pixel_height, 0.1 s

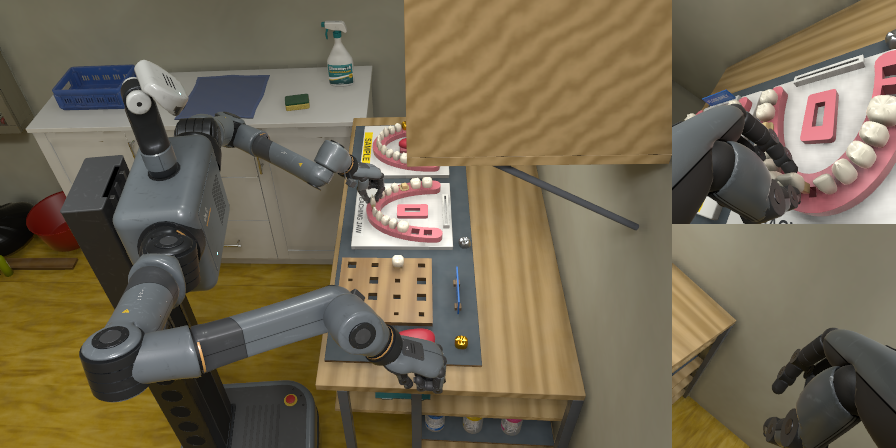R 59 940 580, 0 100 -1, 100 0 1, 13, tips 17 26 123, 25 66 125, 6 44 75, -13 40 67. L -6 1178 1349, 1 100 0, -86 1 -51, 2, tips 16 -34 123, 25 -59 125, 6 -45 63, -13 -42 57. Camera 1270, -7 69 72, 100 9 0

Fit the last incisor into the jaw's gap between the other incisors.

R420380330500500500501t500499500i500500500m500499500r500500500 L371196092500500500498t503491497i499509497m500500501r500499499
